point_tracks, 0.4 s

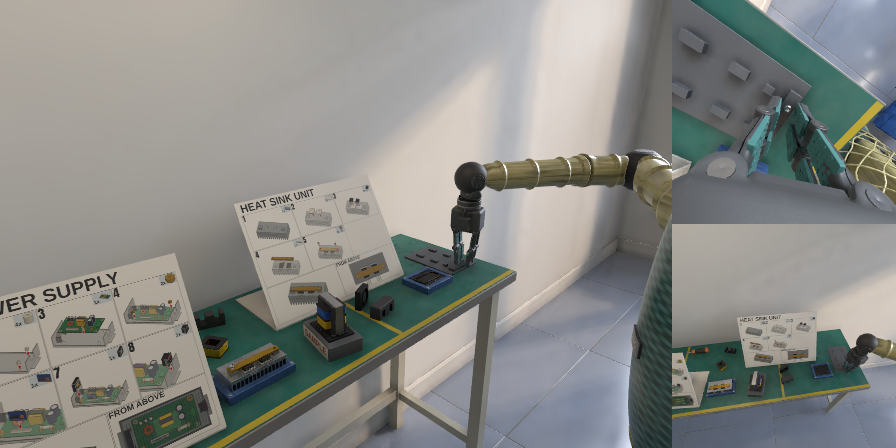R 367 93 1308, 2 94 34, 84 17 -52, 19. Base. Camera 566, -2 -94 -33
0: (466.8, 216.0, 1.267)
1: (456.9, 254.4, 1.318)
2: (470.5, 257.2, 1.297)
base: (0.000, 0.000, 0.000)

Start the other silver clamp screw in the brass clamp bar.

0: (466.8, 216.1, 1.267)
1: (460.1, 255.1, 1.313)
2: (467.1, 256.6, 1.302)
